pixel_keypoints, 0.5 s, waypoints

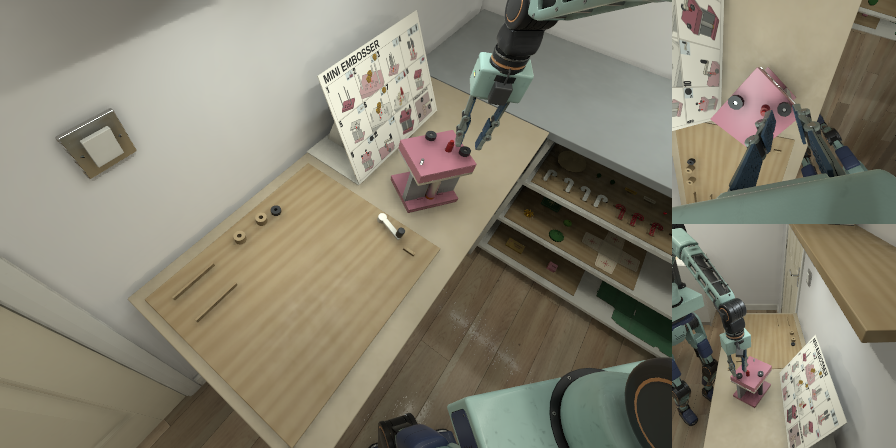R 305 -194 800, -4 55 83, 98 18 -7, 33. Base. Camera 743, 4 -56 -83

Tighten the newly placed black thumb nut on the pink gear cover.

R653310513626386493636367529 B500500500
